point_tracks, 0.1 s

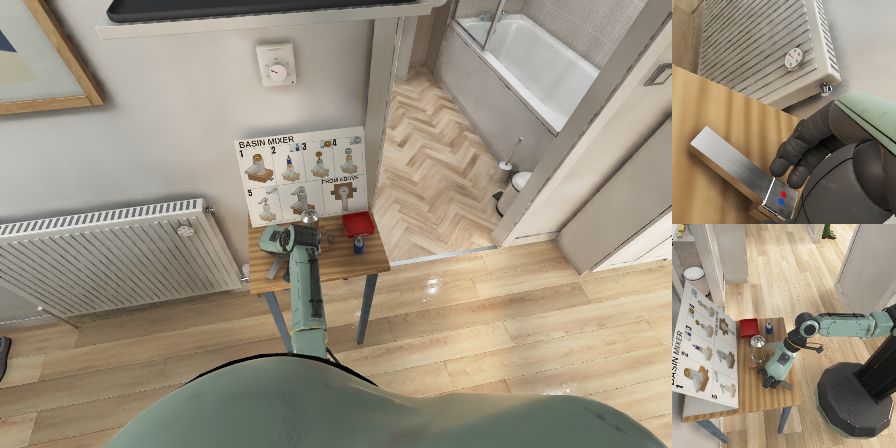R -171 92 1030, 14 34 93, -91 -33 26, 41, tips 20 26 148, 31 86 150, 8 87 150, -13 49 73. Camera 1758, 0 -61 -80
0: (269.7, 240.8, 0.918)
1: (290.3, 255.0, 1.022)
2: (273.9, 248.2, 1.038)
3: (0.020, 0.026, 0.148)
4: (0.031, 0.086, 0.150)
5: (0.008, 0.087, 0.150)
6: (-0.013, 0.049, 0.073)

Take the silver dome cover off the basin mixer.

0: (268.1, 231.5, 0.888)
1: (290.6, 248.6, 0.989)
2: (271.3, 239.9, 1.008)
3: (0.020, 0.020, 0.148)
4: (0.031, 0.092, 0.150)
5: (0.008, 0.094, 0.150)
6: (-0.013, 0.048, 0.079)
